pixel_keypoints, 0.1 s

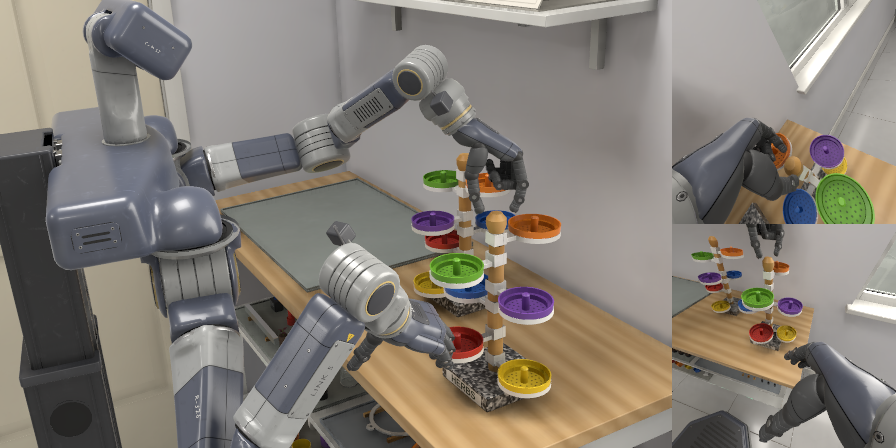R 78 175 1049, -21 67 71, 91 -14 40, 96, tips 15 -12 123, 21 106 124, 4 106 125, -13 107 122, -28 104 102. L 252 -31 1217, 5 97 24, -99 3 10, 23, tips 14 -20 125, 15 -73 125, 6 -44 74, -10 -40 66, -21 -39 59. Base. Camera 1631, -7 -93 -37

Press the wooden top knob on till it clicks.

R583613500t500500500 L659361502646475502671474502t500499500i500500500m500500500r500501499l500500500
